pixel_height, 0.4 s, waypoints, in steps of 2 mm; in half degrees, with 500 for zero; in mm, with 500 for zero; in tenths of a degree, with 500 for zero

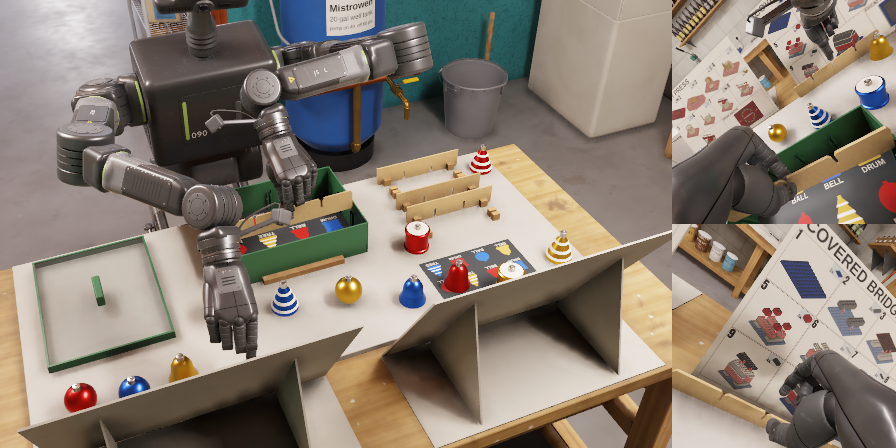R -146 895 806, 4 99 -15, 26 -16 -95, 17, tips 15 24 124, 15 69 125, 6 44 74, -10 40 66, -21 39 60. L -96 878 1125, 6 99 -11, -48 12 87, 0, tips 15 -39 124, 17 -52 126, 7 -45 63, -10 -43 56, -22 -42 51. Base. Camera 1852, -1 63 78, 100 1 0

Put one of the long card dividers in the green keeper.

R246347478500500500499t500501501i500501500m499499501r500500500l501500499 L288212484500500500500t501491497i502509496m500501501r500500500l501501500 B500500500
